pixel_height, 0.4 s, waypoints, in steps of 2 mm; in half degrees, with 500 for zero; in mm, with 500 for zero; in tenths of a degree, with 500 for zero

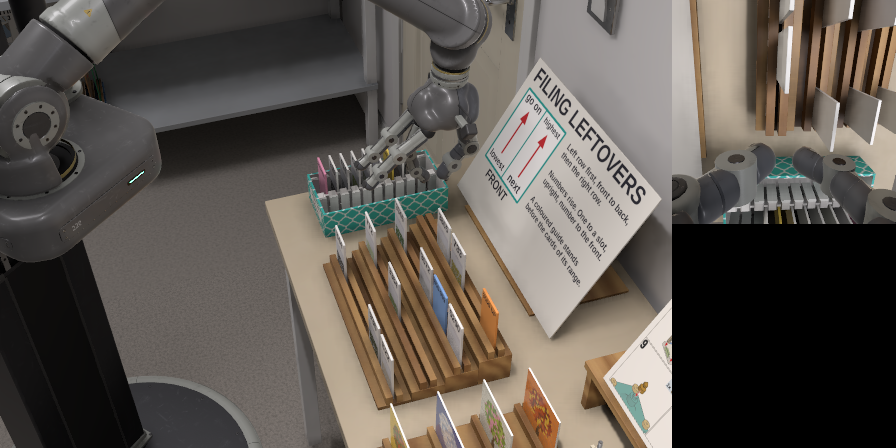R 117 968 1213, -11 99 -3, -96 -12 -27, 12, tips 0 -19 175, 30 124 157, 0 16 178, -30 119 162. Base. Camera 1946, -3 67 75, 100 5 0

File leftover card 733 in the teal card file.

R458220487501500499499t500500500i500500500m500500500r500505495 B500500500
